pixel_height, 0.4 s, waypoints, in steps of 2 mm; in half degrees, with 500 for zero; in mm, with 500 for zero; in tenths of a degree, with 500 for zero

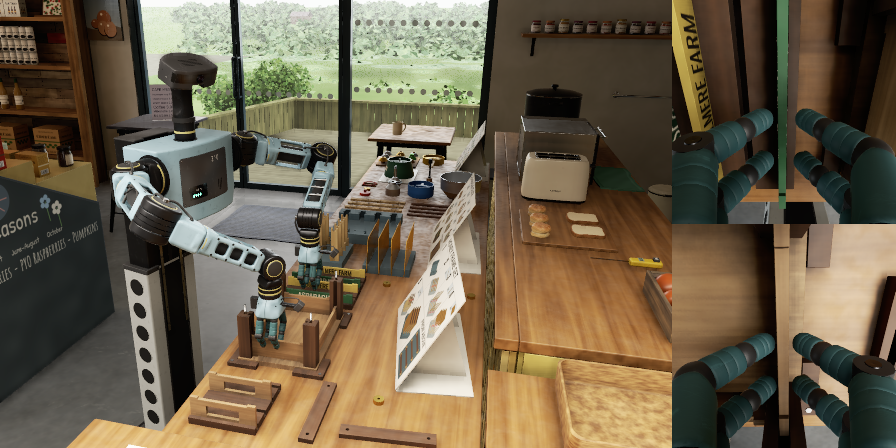R -167 826 1333, 0 100 -1, -25 -1 -97, 12, tips 19 -14 130, 19 14 131, -19 14 131, -19 -14 130. L -78 824 1673, 0 100 0, -25 0 -97, 15, tips 19 16 131, 19 -16 131, -19 -16 131, -19 16 131. Base. Camera 1676, 0 35 94, 100 0 0

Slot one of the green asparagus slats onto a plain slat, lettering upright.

R271336431500500500504t500498501i500501500m500501500r500498501 L309287417500500500499t500500500i500501500m500501500r500500500 B500500500
